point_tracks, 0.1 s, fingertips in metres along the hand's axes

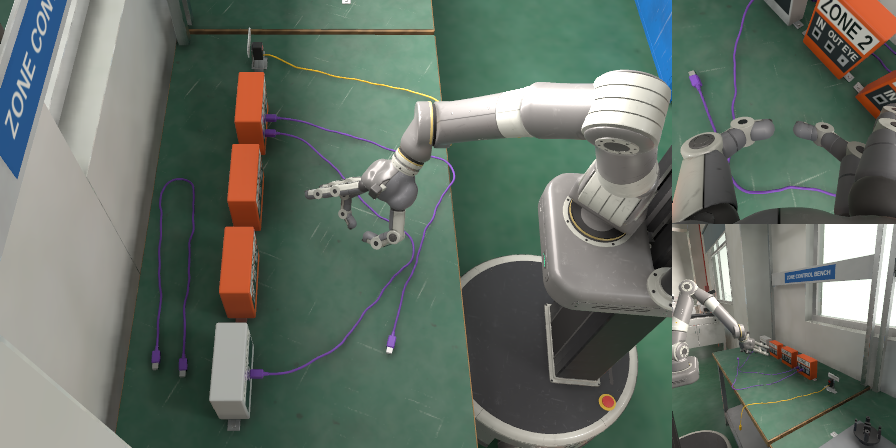R 45 18 1414, -49 74 46, -73 -64 25, 23, tips 0 -24 158, 30 124 158, 0 22 160, -30 124 157. Camera 2192, 1 -50 -87
0: (387.6, 187.6, 1.358)
1: (364.6, 238.5, 1.408)
2: (349.4, 225.2, 1.419)
3 thumb: (0.000, -0.024, 0.158)
4 index: (0.030, 0.124, 0.158)
5 middle: (0.000, 0.022, 0.160)
6 ring: (-0.030, 0.124, 0.157)

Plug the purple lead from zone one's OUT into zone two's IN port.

0: (395.2, 206.5, 1.337)
1: (375.8, 259.7, 1.385)
2: (358.6, 247.8, 1.393)
4 index: (0.030, 0.125, 0.157)
6 ring: (-0.030, 0.123, 0.158)
